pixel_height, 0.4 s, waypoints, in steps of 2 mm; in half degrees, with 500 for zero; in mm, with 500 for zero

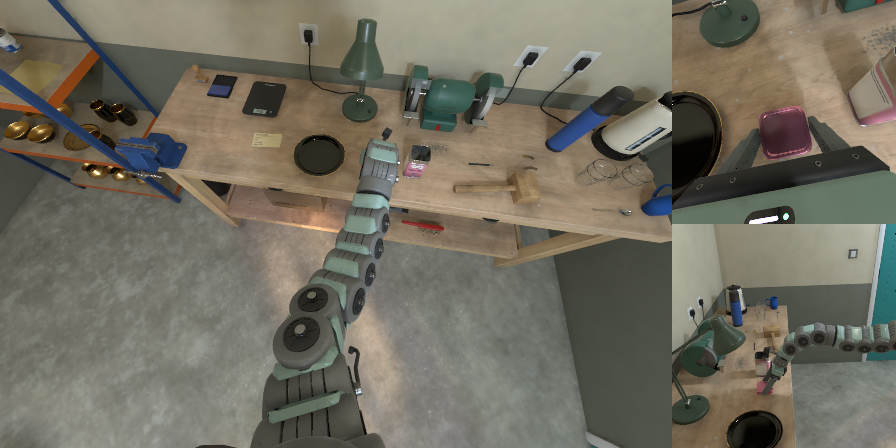R 152 759 562, 8 87 50, 99 0 -16, 81. Camera 1685, 0 93 36, 100 0 0

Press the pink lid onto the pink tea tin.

R384149504496500498487
